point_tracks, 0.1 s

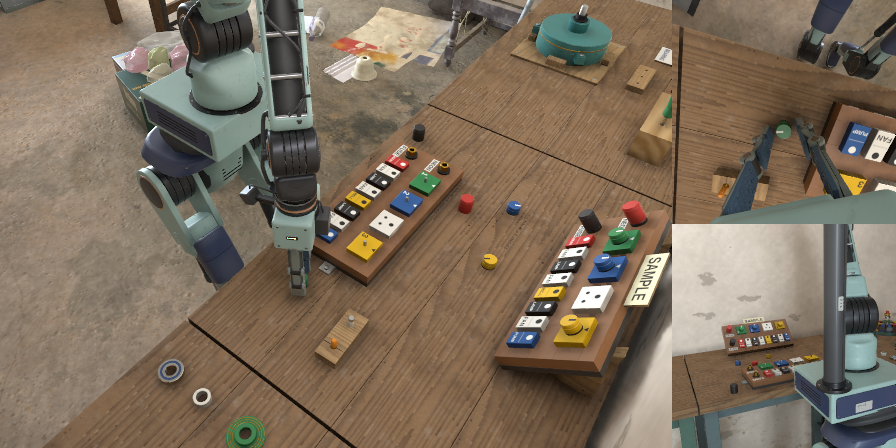R -62 89 935, -1 68 74, 12 -73 67, 40. Base. Camera 777, 2 -68 -74
0: (297.1, 228.1, 0.847)
1: (297.0, 287.1, 0.915)
2: (302.4, 260.2, 0.955)
base: (0.000, 0.000, 0.000)

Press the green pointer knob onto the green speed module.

0: (297.1, 228.5, 0.847)
1: (297.0, 287.4, 0.916)
2: (302.4, 260.6, 0.956)
